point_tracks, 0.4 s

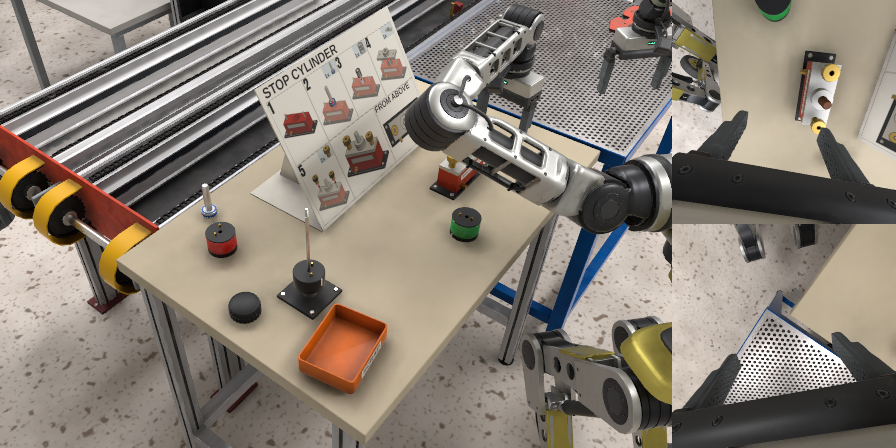R 609 -289 1379, 0 73 68, -99 11 -13, 110. L 322 -194 1298, 0 73 68, -70 -49 52, 84. Base. Camera 1699, 0 -73 -68
0: (647.1, 29.8, 1.297)
1: (657.4, 80.8, 1.387)
2: (599.1, 86.2, 1.371)
10: (511.4, 69.2, 1.216)
11: (478.6, 113.0, 1.325)
12: (522.8, 134.9, 1.271)
base: (0.000, 0.000, 0.000)

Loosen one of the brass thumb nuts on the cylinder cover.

0: (647.1, 29.8, 1.297)
1: (657.3, 80.8, 1.387)
2: (599.0, 86.3, 1.371)
10: (492.4, 72.3, 1.207)
11: (481.5, 114.6, 1.320)
12: (482.5, 140.1, 1.258)
